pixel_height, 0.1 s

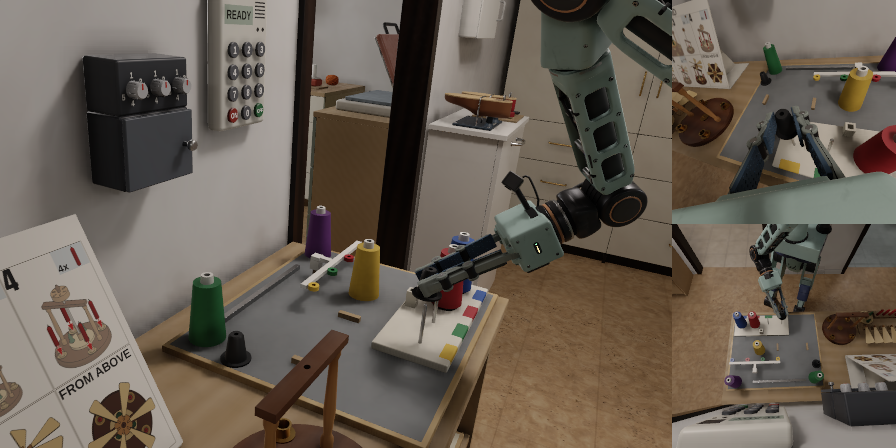R 173 358 752, -84 54 3, 2 -1 100, 28. Base. Camera 499, 3 35 94, 100 -8 0

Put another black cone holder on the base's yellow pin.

R431281135500500500489
